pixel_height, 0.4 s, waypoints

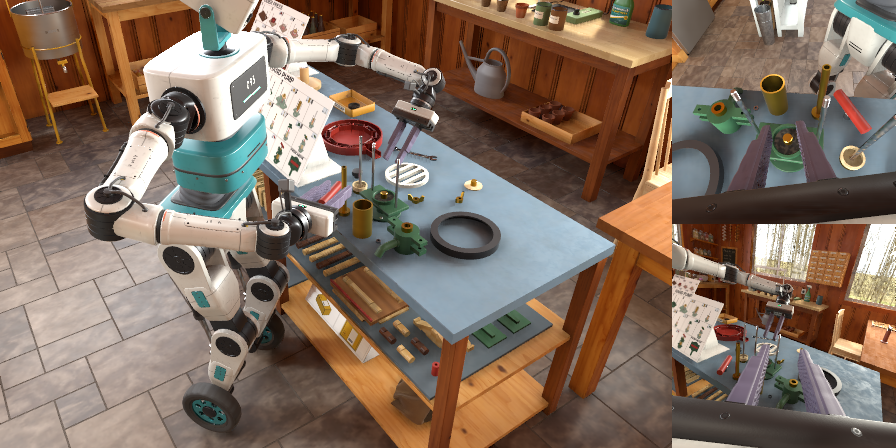R -6 699 1087, 46 14 88, 89 0 -46, 40. L 159 861 1508, -47 70 -53, -75 0 66, 34. Base. Camera 1037, -1 59 81, 100 1 0

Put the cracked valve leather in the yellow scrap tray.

R336189337499500500500 L392173118501500499500 B500500500
